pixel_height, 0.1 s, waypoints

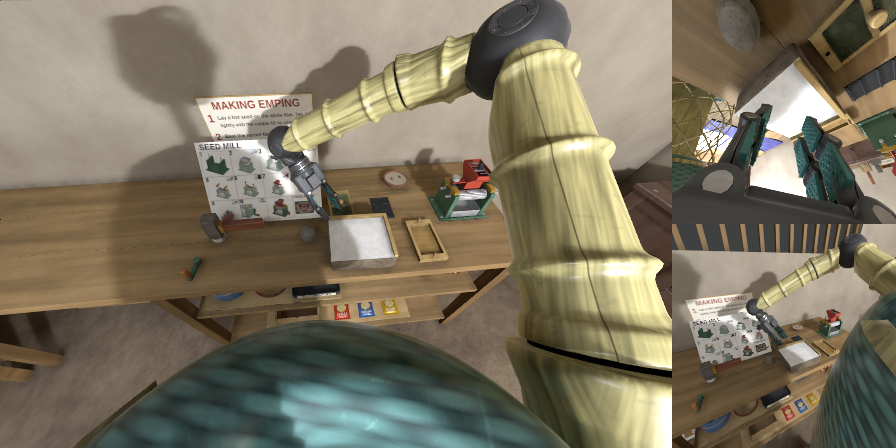R -21 511 492, 51 82 -26, 75 -28 60, 42. Camera 675, 0 77 64, 100 0 0

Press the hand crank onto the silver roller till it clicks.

R322210158494493504500
